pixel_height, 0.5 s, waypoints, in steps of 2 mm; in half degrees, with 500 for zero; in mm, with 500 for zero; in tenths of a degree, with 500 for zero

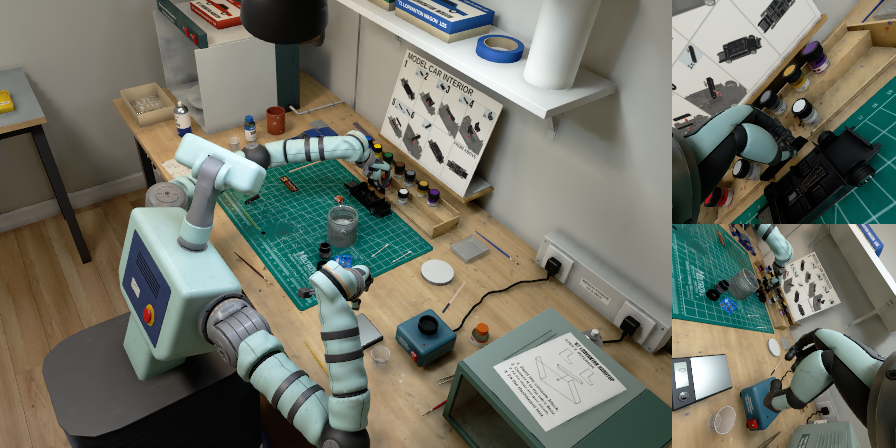R 88 904 801, 26 96 10, 37 -20 91, 20, tips 14 17 91, 14 62 91, 5 36 62. L 174 1045 1382, 5 100 -2, -85 4 -52, 0, tips 12 -35 104, 20 -45 105, 6 -44 105. Base. Camera 1889, 2 66 75, 100 -3 0

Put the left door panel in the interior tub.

R362294493500500500501t500500500i500500501m500500500 L379188417500499500500t501489496i499504499m500506497 B500500500
